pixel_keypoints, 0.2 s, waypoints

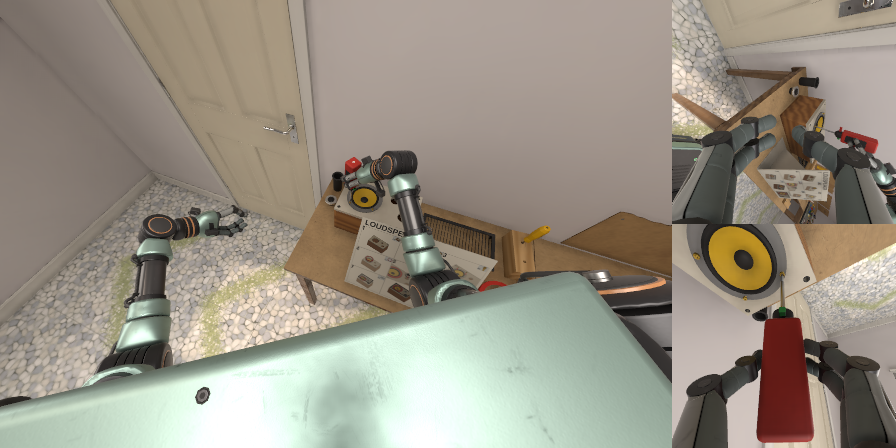R 60 -164 771, -40 -7 91, -79 54 -30, 35, tips 0 -26 145, 12 26 146, -12 26 146. L -316 -16 754, 58 -15 80, 44 -77 -46, 17, tips 0 17 145, 12 -16 147, -12 -17 147. Base. Camera 1670, 0 -51 -86

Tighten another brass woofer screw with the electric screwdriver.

R535423510521427506512434512t500538481i500471489m500471489 L369500501407487504405496498t500500500i500500500m500500500 B500500500
